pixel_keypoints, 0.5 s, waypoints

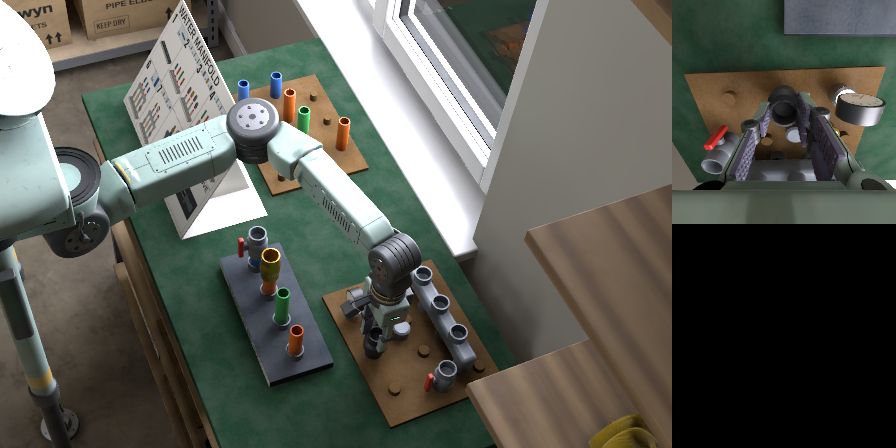R 79 208 1888, -8 61 79, -38 -75 54, 33. Base. Camera 2431, 8 -61 -79

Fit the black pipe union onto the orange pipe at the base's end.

R530584468526645474522631465 B501499500
